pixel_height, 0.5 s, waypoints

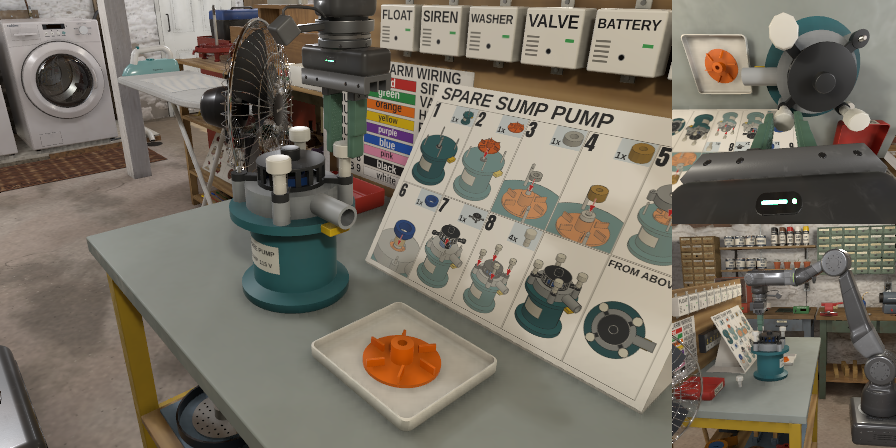R 10 183 660, 0 100 1, -69 0 73, 28. Base. Camera 396, 0 41 91, 100 1 0

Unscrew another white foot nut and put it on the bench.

R344143214500376500472 B500500500
